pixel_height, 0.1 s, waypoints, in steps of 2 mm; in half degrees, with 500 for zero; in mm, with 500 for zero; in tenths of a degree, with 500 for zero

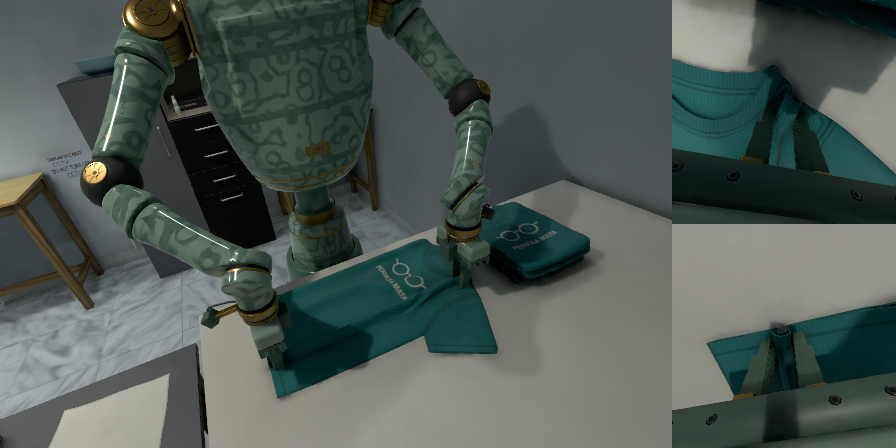R -194 547 428, -1 100 0, -38 0 93, 21. L 199 547 590, 0 100 1, 38 1 -93, 21. Base. Camera 1311, -8 53 85, 99 14 0

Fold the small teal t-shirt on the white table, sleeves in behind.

R275355381500500500495 L458277381501500499494 B500500500
